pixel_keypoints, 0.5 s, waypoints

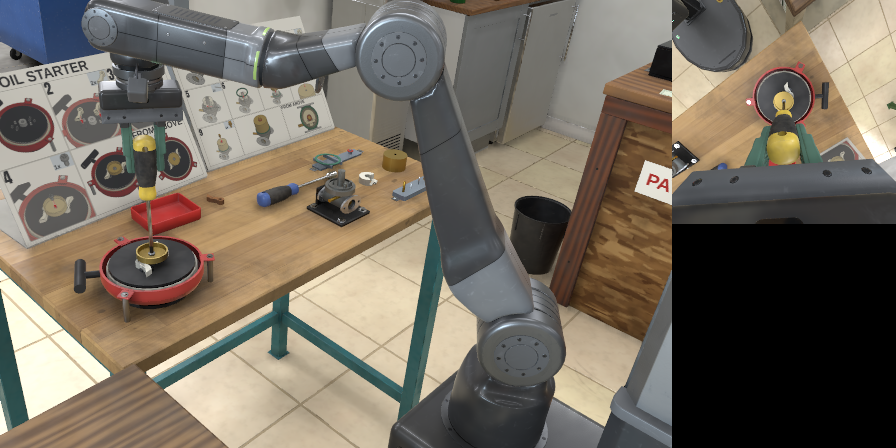R -286 -92 992, -8 86 50, -94 9 -31, 31. Base. Camera 669, 8 -86 -50

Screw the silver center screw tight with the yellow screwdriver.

R308297503323417486303406519 B500500500
